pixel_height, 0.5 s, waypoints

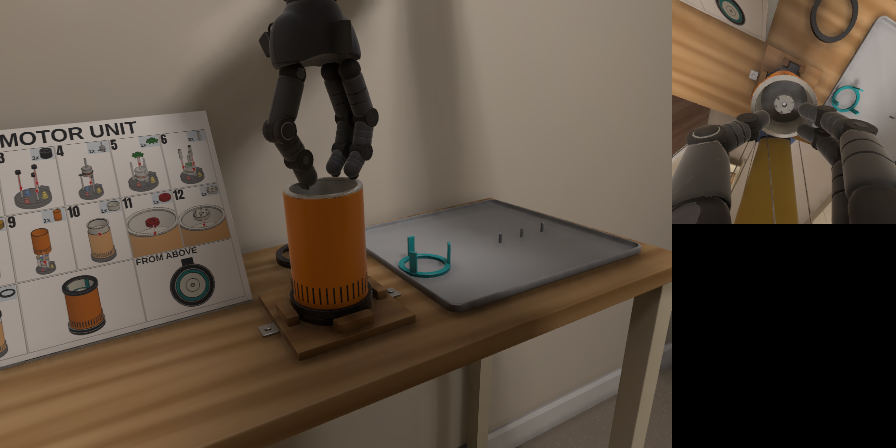R -19 103 521, 1 100 0, 71 -1 71, 37, tips 0 -30 176, 15 28 178, -15 29 178. Base. Camera 307, -2 32 95, 100 7 0

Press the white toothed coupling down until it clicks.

R317166202500500500489t500506500i500493500m500493500 B500500500
